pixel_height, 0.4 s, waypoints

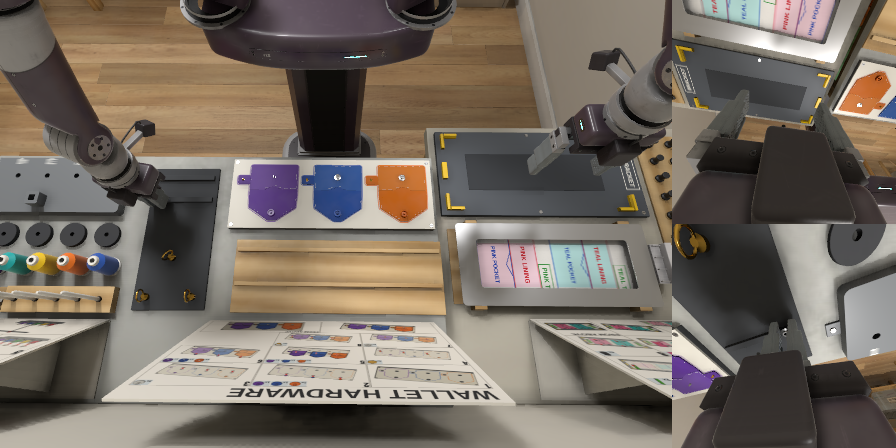R -368 653 274, 0 100 0, -98 0 18, 12. L 373 504 272, 0 100 0, -100 0 1, 94. Base. Camera 682, 0 95 32, 100 0 0

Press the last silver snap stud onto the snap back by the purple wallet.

R156198029500500500488 L567163177 B500500500
